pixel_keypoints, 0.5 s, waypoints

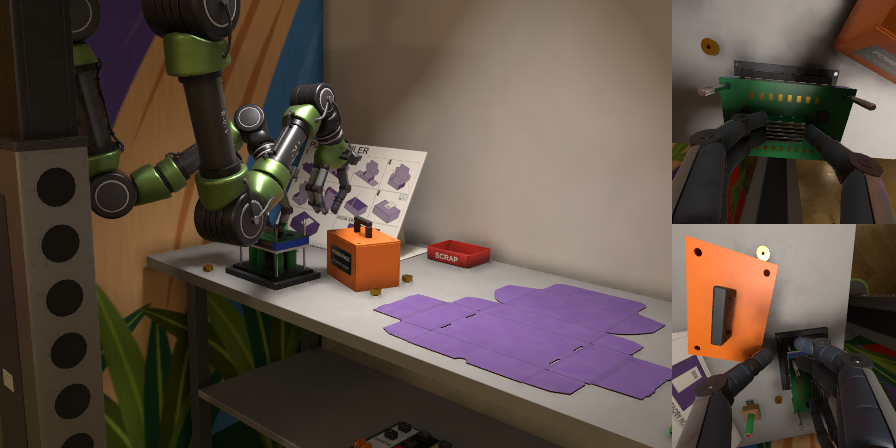R -17 -38 1576, -9 99 14, -71 4 -70, 23, tips 0 -20 146, 12 20 146, -12 20 146. L -146 3 1628, -1 97 22, 70 17 -70, 37, tips 0 29 146, 12 -26 147, -12 -26 147. Base. Camera 1285, 1 -98 -22

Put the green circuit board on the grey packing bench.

R496392500499472502483473499t500500500i500501500m500500500 L435421500440501504430496496t500482494i500513495m500513495
